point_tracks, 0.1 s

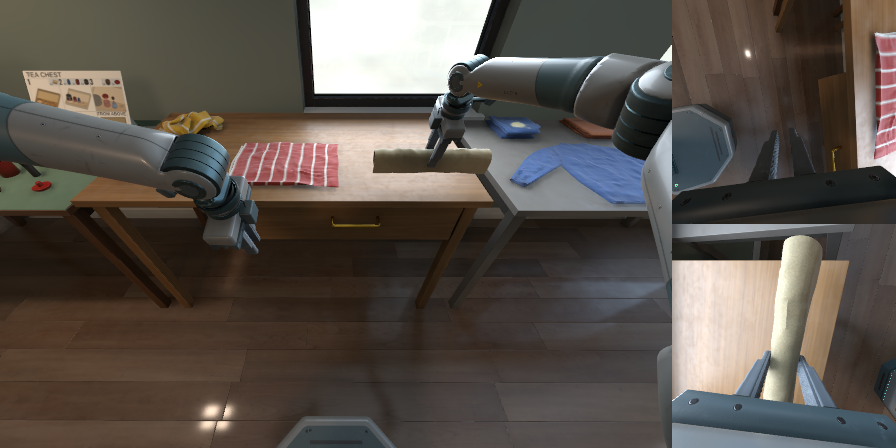R 297 -212 789, 0 45 90, 0 90 -45, 47. L -190 45 574, 0 47 88, 0 -88 47, 20. Base. Head 0 45. Camera 1329, 0 -70 -71
0: (444.3, 125.1, 0.682)
1: (427.8, 147.3, 0.804)
2: (431.4, 164.0, 0.774)
10: (232.9, 216.6, 0.468)
11: (253.0, 234.9, 0.583)
12: (250.2, 250.8, 0.564)
base: (0.000, 0.000, 0.000)
head: (0.001, 0.787)

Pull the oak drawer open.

0: (444.2, 124.7, 0.681)
1: (428.0, 148.1, 0.801)
2: (431.1, 162.3, 0.775)
10: (232.6, 216.7, 0.468)
11: (252.8, 234.9, 0.583)
12: (250.0, 250.8, 0.564)
base: (-0.001, 0.000, 0.000)
head: (0.001, 0.784)
